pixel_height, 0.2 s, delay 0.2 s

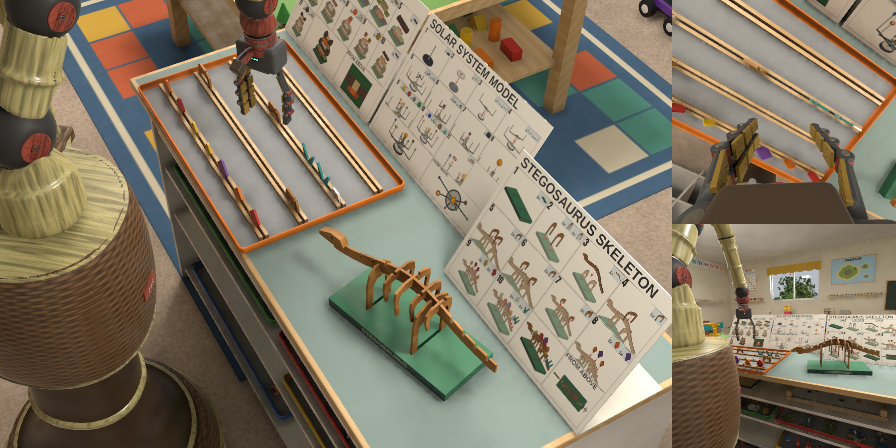R -156 1318 1531, 1 100 0, 88 -1 -48, 82. Camera 1466, -1 74 67, 100 1 0

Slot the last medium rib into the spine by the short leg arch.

R244086136501525500500
